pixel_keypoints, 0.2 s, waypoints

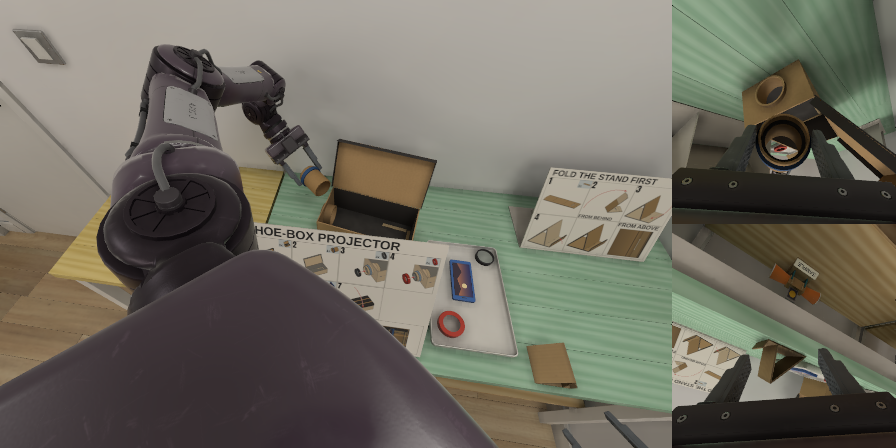R 508 408 572, -6 -36 93, -86 50 13, 76. L -79 -142 809, 55 73 40, 75 -64 14, 62. Base. Head 54 54. Camera 1498, 0 -59 -81

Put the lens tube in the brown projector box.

R818889500776789500729817500 L436388539471425544454450531 B500500500 E500500
